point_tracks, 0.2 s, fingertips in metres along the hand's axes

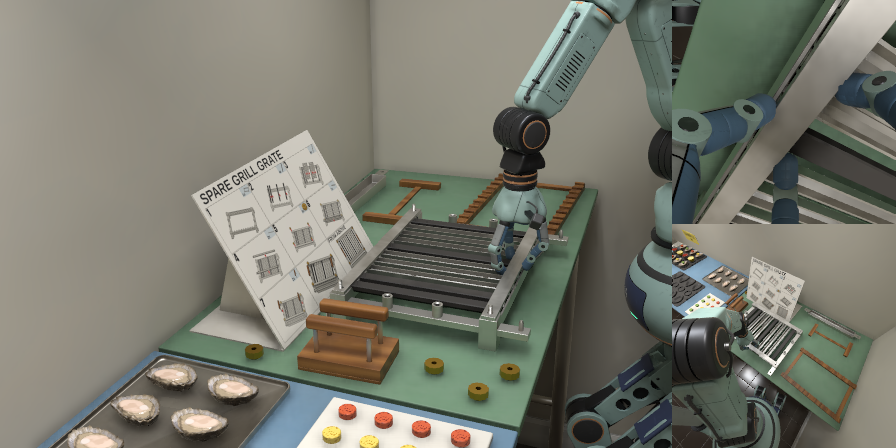R 339 70 1378, 7 93 37, -91 -9 41, 47, tips 0 -14 147, 36 21 146, -33 20 147. Base. Camera 664, -4 -93 -38
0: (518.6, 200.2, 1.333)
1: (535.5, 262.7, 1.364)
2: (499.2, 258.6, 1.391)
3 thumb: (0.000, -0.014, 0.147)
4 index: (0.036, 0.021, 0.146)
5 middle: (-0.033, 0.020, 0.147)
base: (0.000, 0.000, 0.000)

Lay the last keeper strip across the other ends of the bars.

0: (518.7, 200.2, 1.333)
1: (531.5, 262.3, 1.367)
2: (503.0, 259.0, 1.389)
3 thumb: (0.000, -0.010, 0.146)
4 index: (0.036, 0.019, 0.146)
5 middle: (-0.032, 0.017, 0.147)
